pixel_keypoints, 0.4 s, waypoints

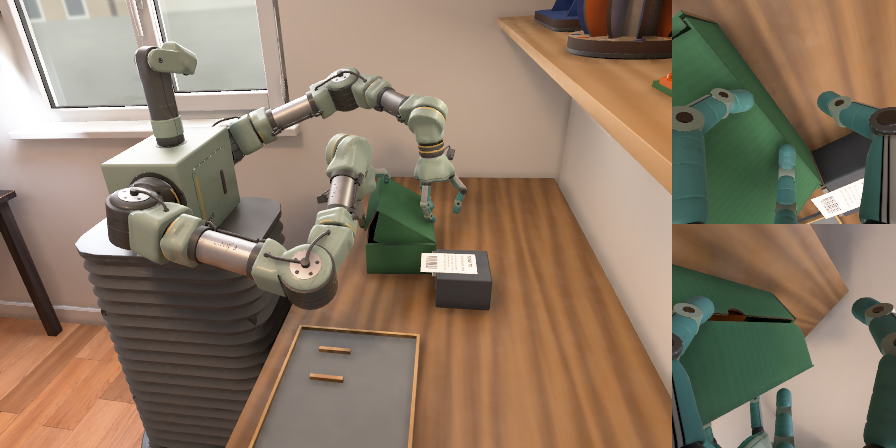R 64 -71 1167, 16 29 94, -3 -95 30, 130, tips 0 -74 146, 63 37 147, -63 36 147. L 256 -34 1169, 20 88 43, 97 -11 -22, 65, tips 0 42 146, 36 -18 146, -35 -16 146. Base. Camera 622, -7 -89 -46

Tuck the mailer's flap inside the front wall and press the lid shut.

R527421511533495498530421511t500504501i499500500m500500500 L595417504620480502580487505t500500500i504490502m494485501 B500500500
